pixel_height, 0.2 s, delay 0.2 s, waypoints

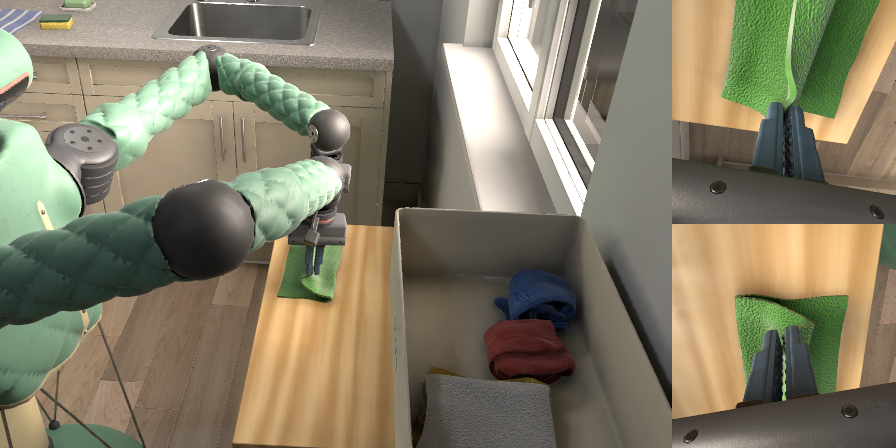R -24 859 1106, -7 100 0, -99 -7 -11, 5. L -12 860 1313, -7 100 1, -100 -7 6, 4. Camera 933, 1 56 83, 100 -3 0

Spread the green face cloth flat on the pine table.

R302280039500500500502 L311223038499500500501
